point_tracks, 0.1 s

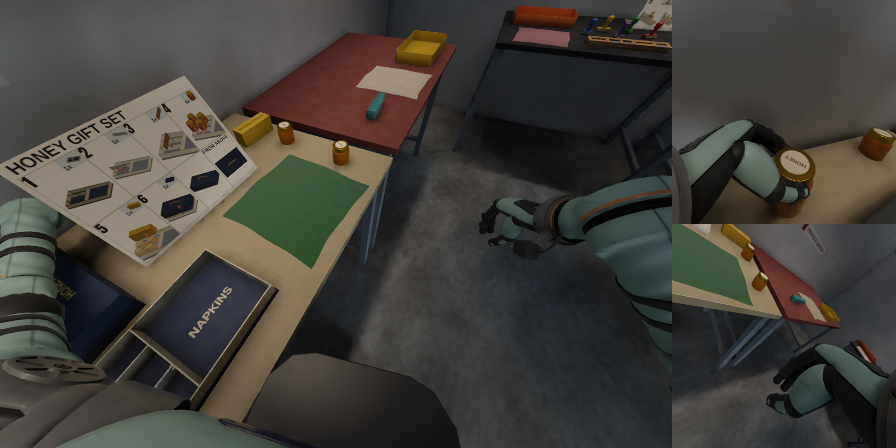R 292 20 424, 4 58 82, -4 -82 58, 13, tips 12 26 104, 18 52 106, 3 52 105. L -648 -107 659, 48 -25 84, 83 43 -35, 45, tips 13 -10 104, 17 -67 105, 4 -68 105. Base. Camera 510, -4 -58 -82
0: (531.8, 189.4, 0.326)
1: (492.9, 241.2, 0.415)
2: (485.2, 226.4, 0.434)
3: (0.012, 0.026, 0.104)
4: (0.018, 0.052, 0.106)
5: (0.003, 0.052, 0.105)
10: (52.0, 192.0, 0.558)
11: (120.4, 190.8, 0.648)
12: (109.5, 182.6, 0.670)
13: (0.013, -0.010, 0.104)
14: (0.017, -0.067, 0.105)
15: (0.004, -0.068, 0.105)
base: (0.000, 0.000, 0.000)

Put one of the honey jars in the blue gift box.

0: (531.9, 189.5, 0.326)
1: (492.9, 241.3, 0.415)
2: (485.2, 226.4, 0.434)
3: (0.012, 0.025, 0.104)
5: (0.004, 0.052, 0.105)
10: (48.9, 191.8, 0.553)
11: (116.9, 189.7, 0.646)
12: (108.6, 183.3, 0.663)
13: (0.015, -0.032, 0.100)
14: (0.017, -0.053, 0.103)
15: (0.004, -0.061, 0.104)
